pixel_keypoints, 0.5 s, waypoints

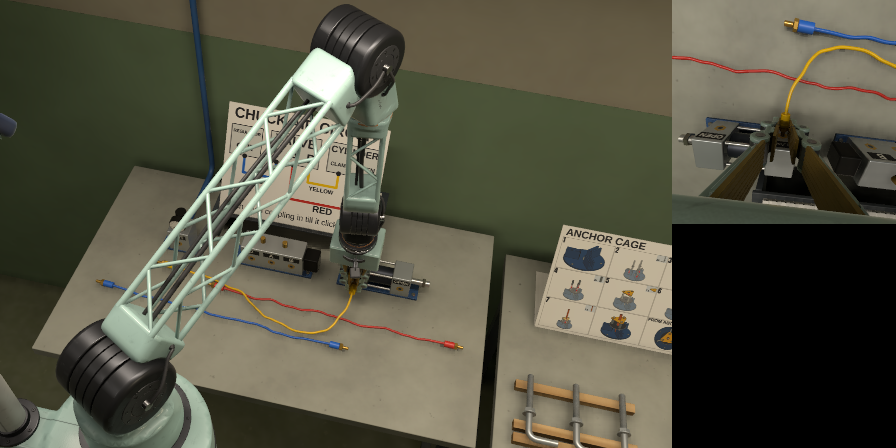R 47 153 1830, -2 51 86, -97 -20 10, 16. Base. Camera 1563, 5 -64 -77

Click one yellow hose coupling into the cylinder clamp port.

R519551503521584503514581502 B500500500
